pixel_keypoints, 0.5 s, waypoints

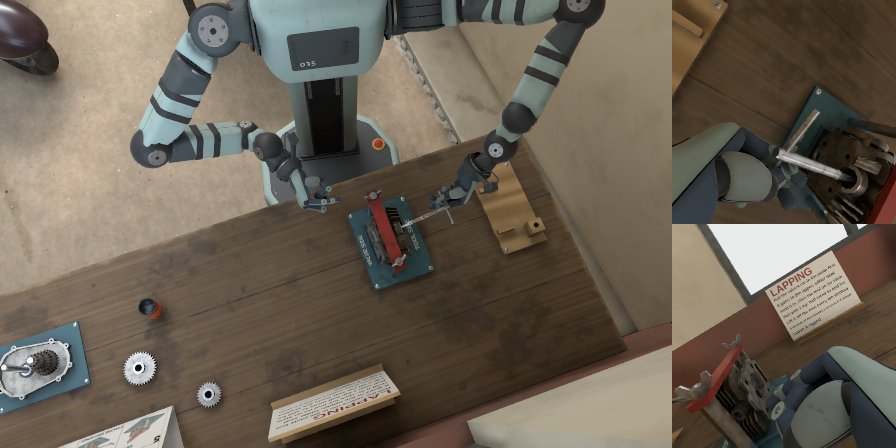R -1 -57 1315, 98 19 9, -16 94 -29, 0, tips 17 37 67, 15 40 104, 5 37 62, -8 34 55. L 216 -43 1284, -91 37 19, -35 -43 -83, 0, tips 12 -52 97, 18 -35 102, 4 -24 94, -9 -37 47. Base. Camera 1335, -2 -31 -95

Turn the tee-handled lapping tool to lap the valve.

R449446500500456500499468500t500500500i500499500m500500500r500500500 L651449509600474517602486503t506481485i496514492m500501500r500501500 B500500500
